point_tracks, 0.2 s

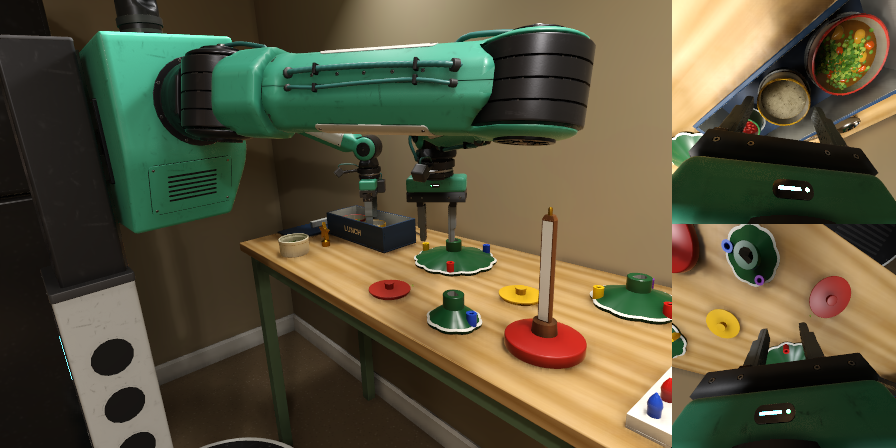R 205 22 828, 8 96 27, -93 -2 36, 44. L 109 -21 1244, 8 96 27, 23 -28 93, 87. Base. Camera 393, -9 -96 -27
0: (435.4, 175.3, 0.795)
1: (452.8, 234.5, 0.817)
2: (420.4, 233.5, 0.839)
10: (368.6, 176.9, 1.212)
11: (373.3, 211.6, 1.294)
12: (368.3, 220.9, 1.194)
base: (0.000, 0.000, 0.000)

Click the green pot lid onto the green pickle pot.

0: (462.1, 176.3, 0.761)
1: (480.0, 238.8, 0.777)
2: (446.2, 236.4, 0.809)
10: (363.6, 161.6, 1.201)
11: (368.8, 197.5, 1.283)
12: (363.3, 205.7, 1.183)
